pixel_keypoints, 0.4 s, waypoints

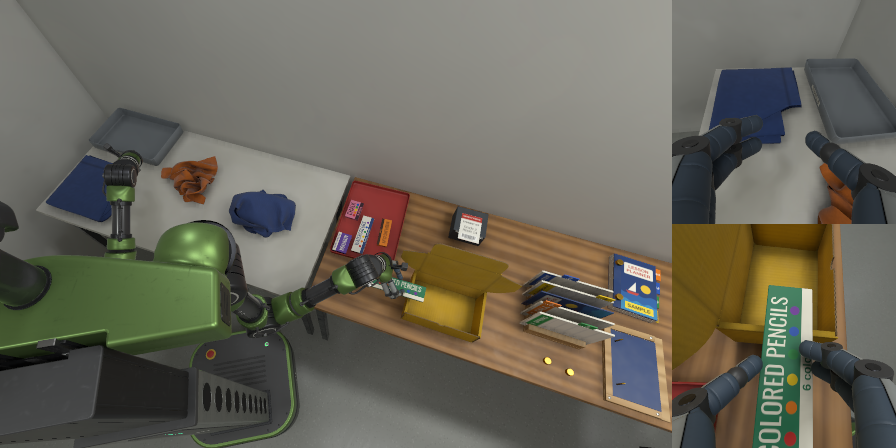R 208 200 1144, 54 56 62, -18 80 -57, 40, tips 0 -29 145, 12 22 145, -12 33 147. L -793 -219 1268, -70 -7 71, 50 -76 42, 40, tips 0 29 145, 12 -28 147, -12 -28 147. Base. Camera 1228, -1 -49 -87

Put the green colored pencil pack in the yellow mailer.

R598588492611605488611623495t500508499i500500500m500487498 L293407500290402498279416502t500500500i500500499m500500499 B500500500
